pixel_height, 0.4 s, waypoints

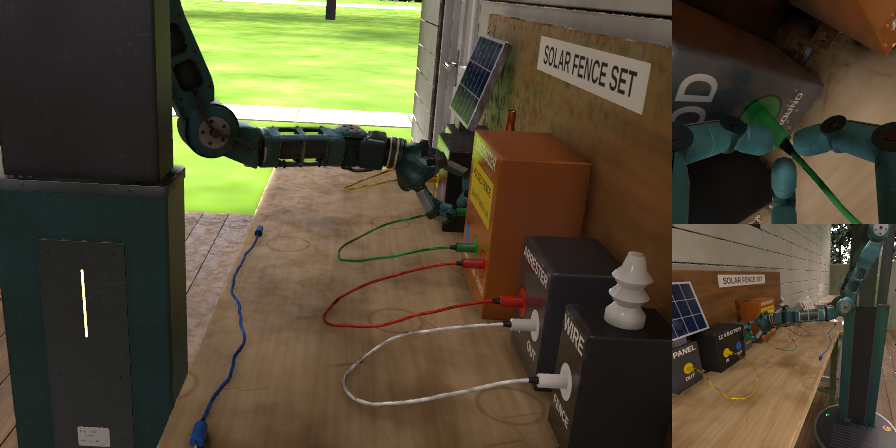R 247 395 1289, 69 72 0, -72 69 1, 17, tips 0 -17 137, 14 8 136, -14 8 136. Base. Camera 469, 1 32 95, 100 -5 0

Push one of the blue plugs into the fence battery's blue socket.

R452206082500500500513t500494500i506504500m494504500 B500500500
